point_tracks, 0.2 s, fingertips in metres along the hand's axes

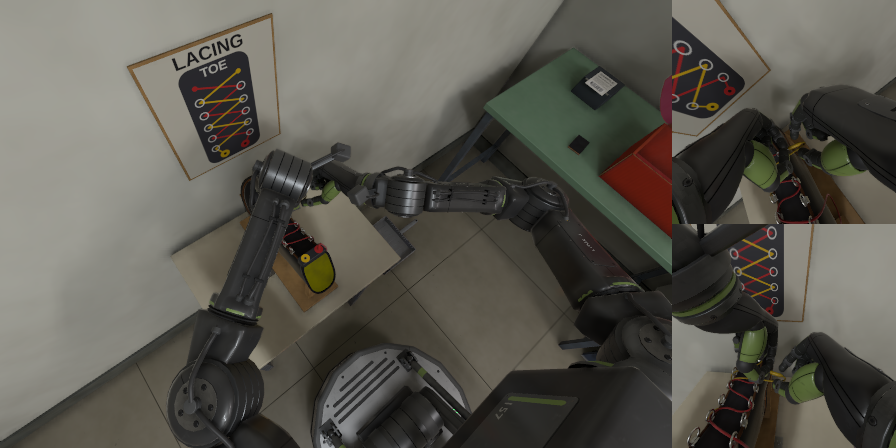R -67 -61 694, -70 42 57, -40 -90 17, 5, tips 15 33 124, 16 61 125, 6 44 74, -10 40 66, -22 39 60. L -94 -48 693, 8 52 85, 49 72 -49, 0, tips 17 -39 106, 19 -51 108, 6 -44 68, -10 -41 60, -22 -40 54. Base. Camera 800, 11 -42 -90
0: (344.1, 164.1, 0.625)
1: (305.0, 199.3, 0.692)
2: (300.5, 188.6, 0.696)
3 thumb: (0.015, 0.033, 0.124)
4 index: (0.016, 0.061, 0.125)
5 middle: (0.006, 0.044, 0.074)
6 ring: (-0.010, 0.040, 0.066)
7 little: (-0.022, 0.039, 0.060)
10: (276.3, 161.1, 0.591)
11: (291.9, 203.4, 0.688)
12: (287.8, 196.9, 0.698)
13 thumb: (0.017, -0.039, 0.106)
14 index: (0.019, -0.051, 0.108)
15 middle: (0.006, -0.044, 0.068)
16 ring: (-0.010, -0.041, 0.060)
17 little: (-0.022, -0.040, 0.054)
base: (0.000, 0.000, 0.000)

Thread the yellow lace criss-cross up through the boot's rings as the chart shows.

0: (344.8, 163.9, 0.626)
1: (304.8, 199.1, 0.691)
2: (300.3, 188.4, 0.695)
4 index: (0.016, 0.062, 0.125)
7 little: (-0.021, 0.039, 0.060)
10: (276.1, 161.1, 0.591)
11: (291.8, 203.5, 0.688)
12: (287.7, 196.9, 0.698)
13 thumb: (0.018, -0.041, 0.105)
14 index: (0.019, -0.049, 0.107)
16 ring: (-0.011, -0.041, 0.060)
17 little: (-0.021, -0.040, 0.055)
